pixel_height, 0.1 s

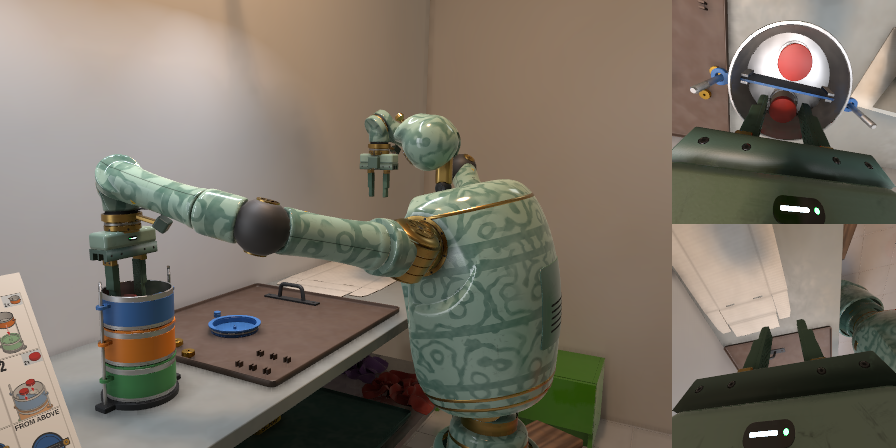R 134 154 1773, 1 100 0, 87 -1 -50, 36. L -374 279 1011, 4 100 -1, -51 1 -86, 44. Base. Camera 462, 0 14 99, 100 -1 0

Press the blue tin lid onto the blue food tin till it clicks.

R377192308 L127294183 B500500500
